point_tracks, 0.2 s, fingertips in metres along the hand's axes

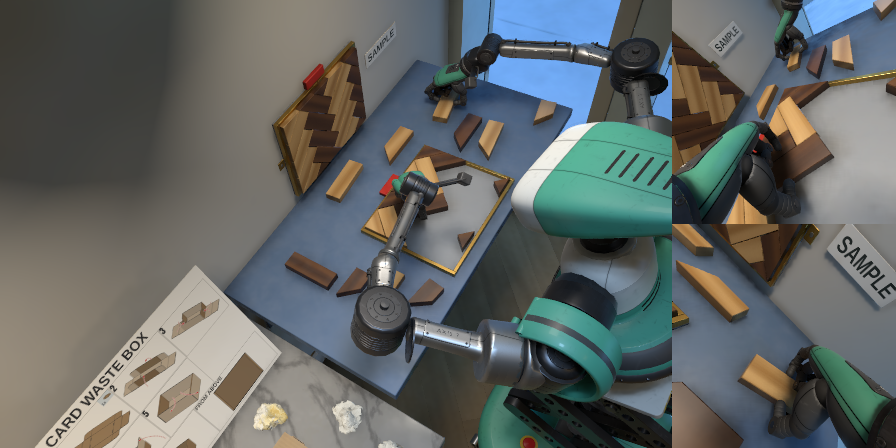R 308 -335 1644, 14 57 81, -91 -25 33, 22, tips 16 20 106, 17 72 107, 6 43 73, -10 41 65, -21 39 58. L 201 -49 1431, 17 56 81, 16 80 -59, 28, tips 16 -17 107, 17 -76 108, 6 -44 64, -10 -42 57, -22 -42 51. Base. Camera 1990, -14 -57 -81
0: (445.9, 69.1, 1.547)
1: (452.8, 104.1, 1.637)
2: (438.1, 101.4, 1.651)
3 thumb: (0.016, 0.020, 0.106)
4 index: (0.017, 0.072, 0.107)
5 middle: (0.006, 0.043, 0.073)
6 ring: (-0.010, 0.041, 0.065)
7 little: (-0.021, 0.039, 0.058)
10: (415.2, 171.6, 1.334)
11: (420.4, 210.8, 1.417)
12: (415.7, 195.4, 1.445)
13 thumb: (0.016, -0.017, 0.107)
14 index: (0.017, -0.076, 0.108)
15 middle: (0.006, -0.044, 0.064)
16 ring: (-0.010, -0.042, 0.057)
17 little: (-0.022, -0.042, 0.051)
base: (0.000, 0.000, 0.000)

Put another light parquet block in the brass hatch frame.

0: (445.8, 67.7, 1.544)
1: (450.1, 102.4, 1.636)
2: (440.6, 100.7, 1.645)
3 thumb: (0.017, 0.036, 0.102)
4 index: (0.020, 0.057, 0.101)
5 middle: (0.006, 0.043, 0.070)
6 ring: (-0.010, 0.041, 0.062)
7 little: (-0.020, 0.039, 0.056)
10: (410.0, 173.9, 1.319)
11: (413.8, 214.2, 1.401)
12: (412.7, 197.3, 1.430)
13 thumb: (0.016, -0.016, 0.107)
14 index: (0.017, -0.078, 0.108)
15 middle: (0.006, -0.044, 0.070)
16 ring: (-0.010, -0.040, 0.062)
17 little: (-0.021, -0.039, 0.057)
